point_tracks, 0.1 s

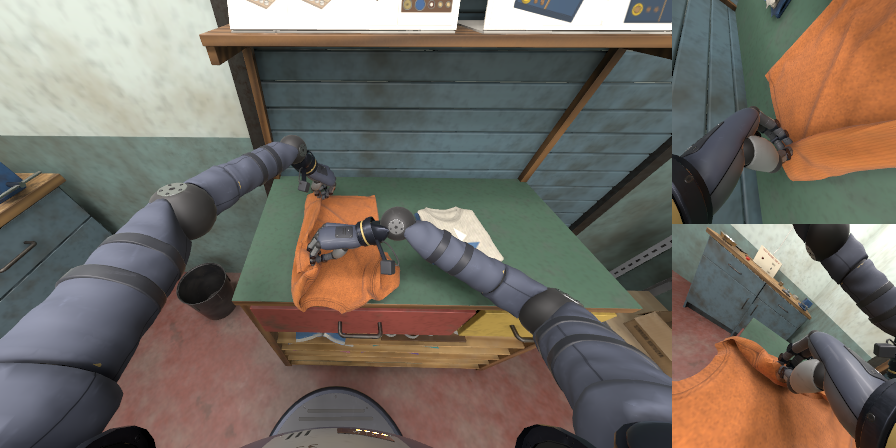R -44 95 576, -41 60 68, -91 -32 -27, 0, tips 15 51 120, 23 58 126, 4 50 122, -12 50 122, -28 53 109. L -53 -100 777, -22 46 86, -96 7 -28, 0, tips 16 -42 123, 21 -56 125, 4 -57 125, -12 -53 121, -27 -55 109. Base. Head 0 47. Camera 1333, 0 -68 -73
0: (337.6, 233.1, 0.494)
1: (321.7, 260.9, 0.579)
2: (314.4, 258.8, 0.573)
3: (0.015, 0.051, 0.120)
4: (0.023, 0.058, 0.126)
5: (0.004, 0.050, 0.122)
6: (-0.012, 0.050, 0.122)
7: (-0.028, 0.053, 0.109)
10: (326.1, 171.6, 0.674)
11: (316.8, 194.4, 0.774)
12: (322.4, 194.2, 0.780)
13: (0.016, -0.042, 0.123)
14: (0.021, -0.056, 0.125)
15: (0.004, -0.057, 0.125)
16: (-0.012, -0.053, 0.121)
17: (-0.027, -0.055, 0.109)
base: (0.000, 0.000, 0.000)
head: (-0.002, 0.819)

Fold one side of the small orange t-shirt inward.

0: (340.1, 234.8, 0.498)
1: (323.4, 262.0, 0.583)
2: (316.3, 259.8, 0.577)
3: (0.020, 0.076, 0.104)
4: (0.020, 0.036, 0.115)
5: (0.004, 0.046, 0.120)
6: (-0.012, 0.051, 0.122)
10: (327.1, 172.5, 0.677)
11: (317.4, 195.0, 0.777)
12: (323.1, 194.8, 0.783)
13: (0.016, -0.044, 0.122)
14: (0.021, -0.054, 0.124)
16: (-0.012, -0.053, 0.122)
